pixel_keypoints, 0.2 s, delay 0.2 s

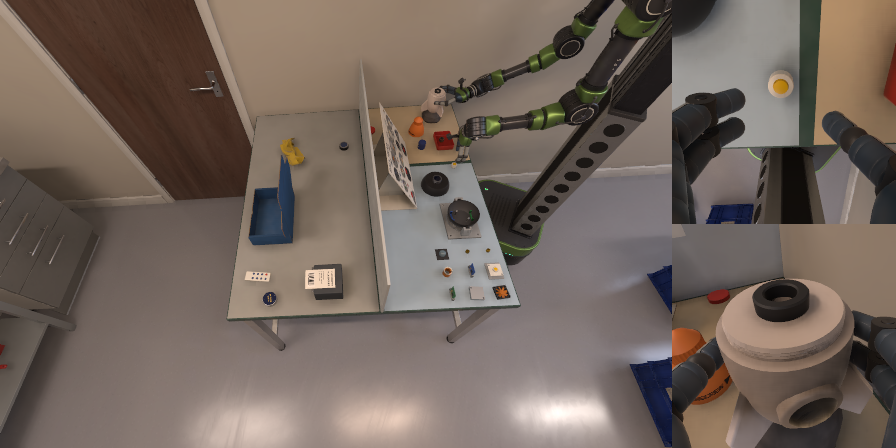R 530 -661 1623, -92 -5 39, 26 -83 49, 79, tips 0 -47 145, 12 49 146, -12 50 146. L 580 -330 1472, 6 52 85, 10 -85 51, 55, tips 0 37 146, 12 -35 147, -12 -36 147. Base. Camera 2003, -5 -52 -85

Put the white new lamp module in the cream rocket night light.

R625306500599318503601302498t500528496i500476498m500479498 L624379531617399525618412531t500492500i500508500m500510500 B500500500
